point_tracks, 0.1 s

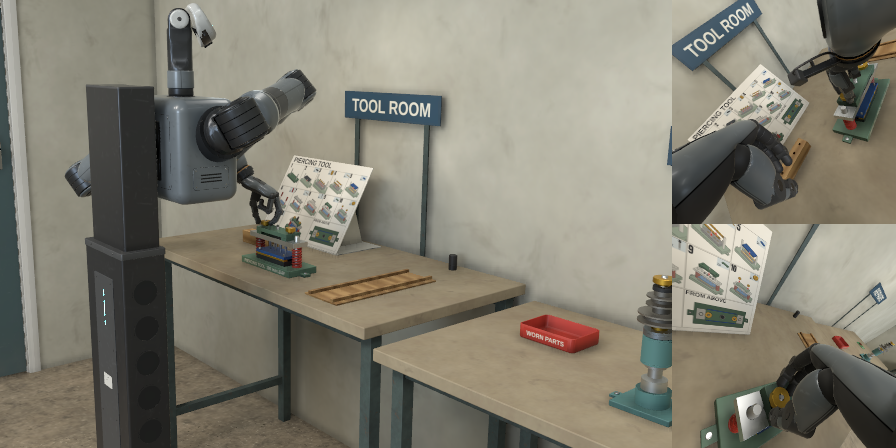R -208 -14 2324, -1 98 21, 99 4 -15, 27, tips 16 24 124, 25 69 124, 6 66 125, -14 42 56. L -376 -130 2470, -1 98 20, -98 3 -21, 18, tips 17 -29 124, 25 -64 125, 6 -64 125, -13 -40 67. Base. Camera 1393, 1 -98 -20
0: (264.5, 178.5, 2.298)
1: (257.3, 218.1, 2.328)
2: (272.6, 218.8, 2.320)
3: (0.016, 0.024, 0.124)
4: (0.025, 0.069, 0.124)
5: (0.006, 0.066, 0.125)
6: (-0.014, 0.042, 0.056)
10: (215.3, 143.9, 2.446)
11: (209.9, 182.0, 2.466)
12: (222.1, 181.7, 2.474)
13: (0.017, -0.029, 0.124)
14: (0.025, -0.064, 0.125)
15: (0.006, -0.064, 0.125)
16: (-0.013, -0.040, 0.067)
base: (0.000, 0.000, 0.000)

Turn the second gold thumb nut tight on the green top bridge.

0: (264.6, 178.6, 2.299)
1: (255.0, 218.1, 2.329)
2: (275.0, 219.0, 2.320)
3: (0.017, 0.019, 0.124)
4: (0.027, 0.076, 0.125)
5: (0.006, 0.075, 0.125)
6: (-0.014, 0.040, 0.062)
10: (215.4, 143.9, 2.447)
11: (210.0, 182.0, 2.467)
12: (222.1, 181.8, 2.474)
